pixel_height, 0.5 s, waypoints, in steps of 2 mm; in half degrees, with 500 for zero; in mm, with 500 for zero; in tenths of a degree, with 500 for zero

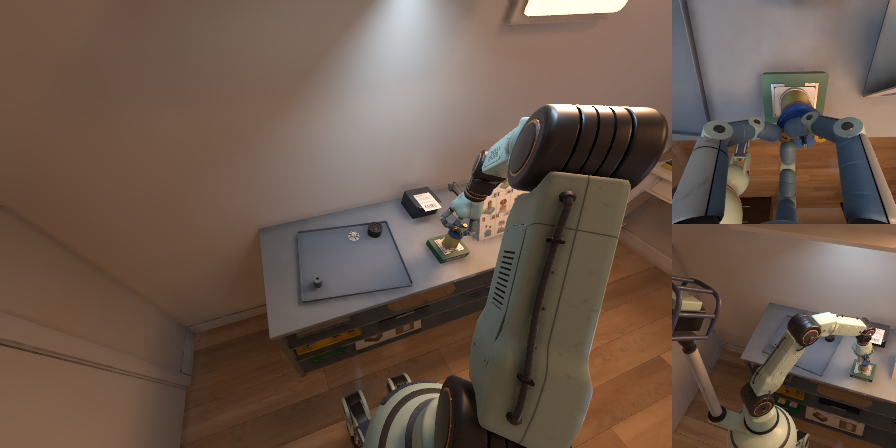R 408 585 503, 0 100 0, 97 0 -24, 10, tips 0 -12 131, 14 2 132, -9 11 132. Base. Camera 1515, 0 74 67, 100 0 0

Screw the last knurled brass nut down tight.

R453228465500412500506t500497500i502504500m496500500 B500500500
